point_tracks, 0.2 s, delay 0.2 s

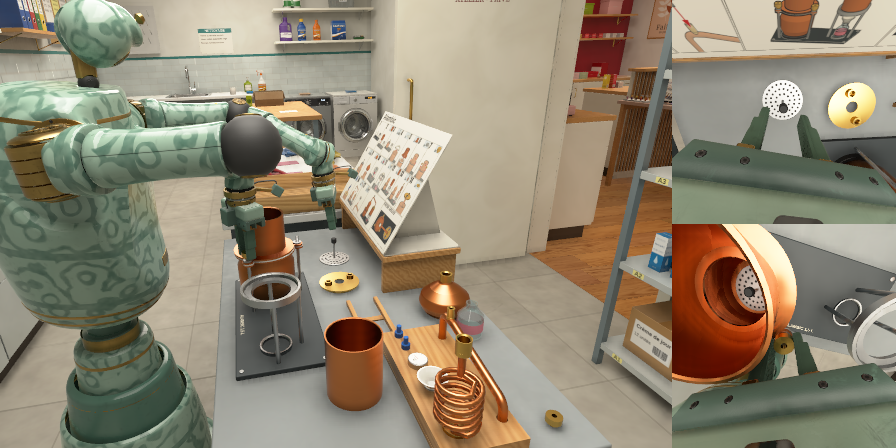R -202 63 985, 3 93 37, 64 27 -72, 26. L -10 -5 1281, 18 92 35, -5 37 -93, 40. Base. Camera 582, -3 -93 -36
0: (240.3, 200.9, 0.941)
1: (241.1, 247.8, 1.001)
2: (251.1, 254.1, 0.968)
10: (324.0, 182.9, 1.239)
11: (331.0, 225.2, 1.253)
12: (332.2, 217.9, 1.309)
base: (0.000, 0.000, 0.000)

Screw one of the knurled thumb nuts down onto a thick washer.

0: (240.5, 200.7, 0.940)
1: (236.2, 248.1, 0.999)
2: (256.3, 253.5, 0.969)
10: (324.1, 182.7, 1.239)
11: (331.2, 225.1, 1.253)
12: (332.4, 217.7, 1.309)
